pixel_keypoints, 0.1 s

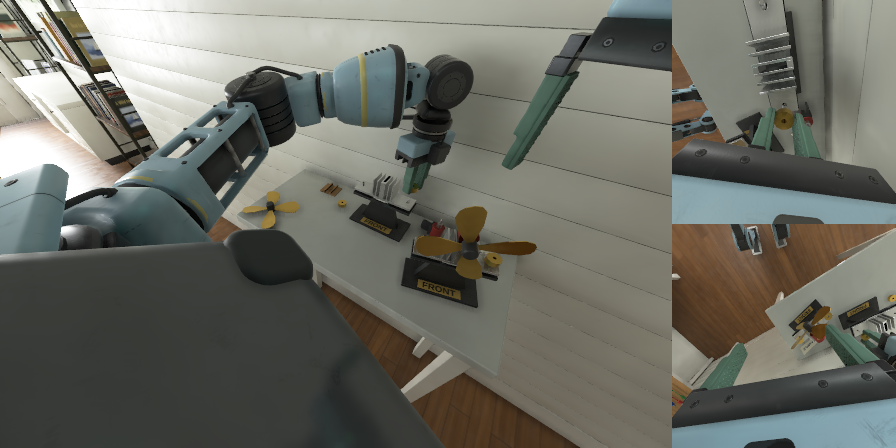R 203 -31 172, 0 70 71, -60 -57 56, 110. L 179 -89 522, -1 71 70, 86 -36 37, 25. Base. Head 53 45. Camera 1262, 0 -71 -71

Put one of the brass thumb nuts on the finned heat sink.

L589369507580441502569447510
